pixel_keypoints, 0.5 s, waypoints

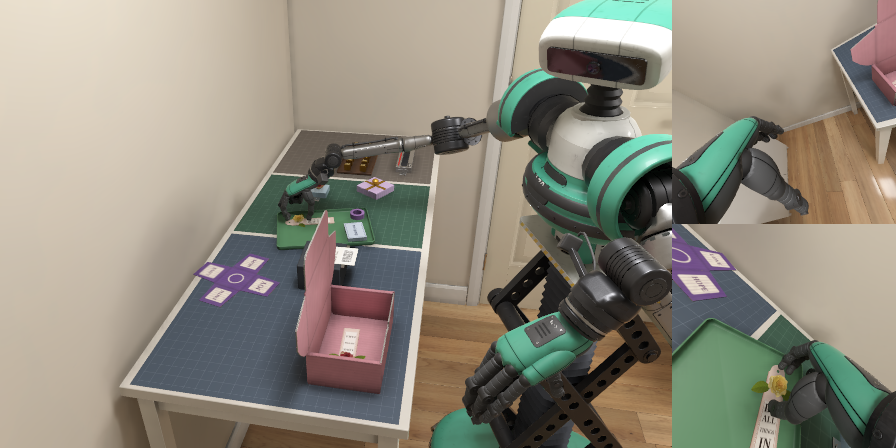R -114 -25 1726, 0 86 51, -100 -5 8, 48, tips 15 16 125, 24 78 126, 6 78 126, -10 40 66, -22 39 60. L 231 221 738, 2 86 51, 99 -9 11, 96, tips 15 12 123, 21 -106 124, 4 -106 125, -13 -107 122, -28 -104 102. Base. Camera 888, -2 -86 -51

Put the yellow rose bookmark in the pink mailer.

R460437503473491503451489502t500500500i500500500r500500500l500500500 L690647500 B500500500
